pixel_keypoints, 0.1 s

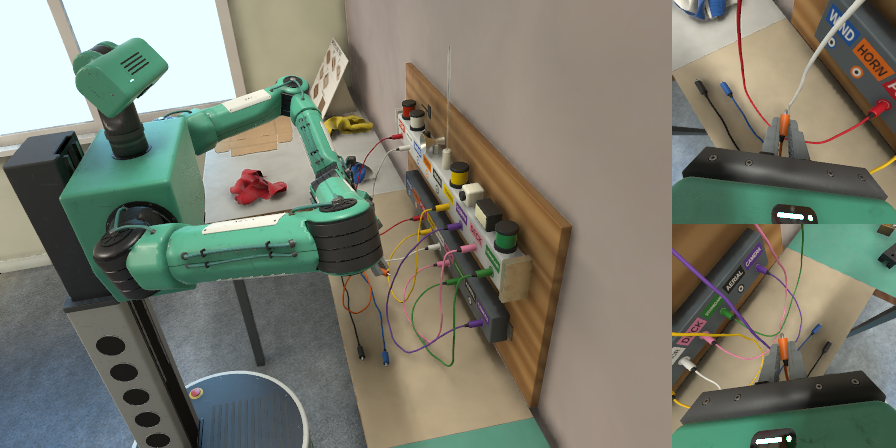R 98 99 1150, 53 84 13, -62 49 -62, 13. L 76 -34 1477, 40 37 83, 82 25 -51, 13. Base. Camera 913, -10 -82 -56

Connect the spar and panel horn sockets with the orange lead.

R517469515549527519544535524 L514451505536480502530477499
